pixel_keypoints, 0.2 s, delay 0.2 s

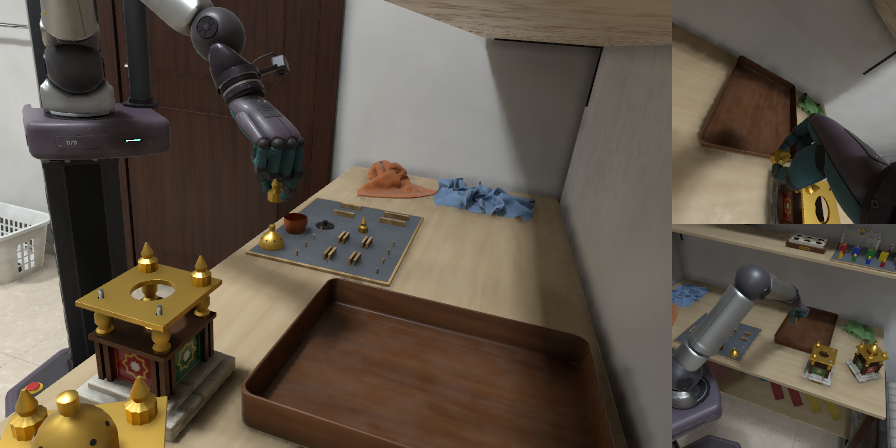R -88 -51 715, -8 93 37, 78 29 -56, 10, tips 15 28 124, 15 62 125, 7 45 62, -10 43 56, -22 42 51. Camera 472, 8 -93 -37

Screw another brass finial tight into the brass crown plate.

R386344342382481350391488355t501510498i502490497m500500500r500500500l501499500
